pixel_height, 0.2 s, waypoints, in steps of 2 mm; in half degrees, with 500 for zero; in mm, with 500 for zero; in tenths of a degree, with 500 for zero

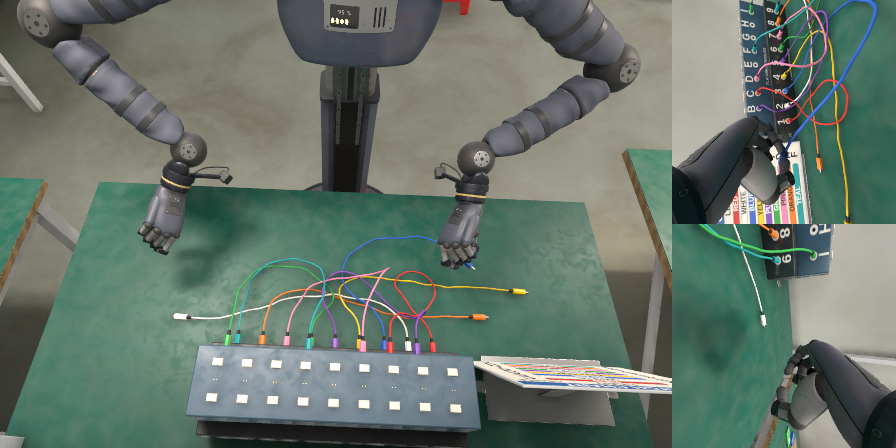R -387 851 431, -67 72 -15, 22 0 -98, 10, tips 18 30 106, 18 64 107, 6 44 74, -10 40 66, -21 39 60. L 293 837 371, 45 72 -52, 77 -1 64, 1, tips 18 -36 106, 18 -59 108, 6 -45 62, -10 -43 55, -22 -42 51. Base. Camera 1760, 2 87 49, 100 -2 0

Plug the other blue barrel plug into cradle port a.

R153238454500500500501t500500500i500500500m500500500r500500500l500500500 L463270467500518500499t502478486i504521486m500500500r500499499l501501500 B500500500
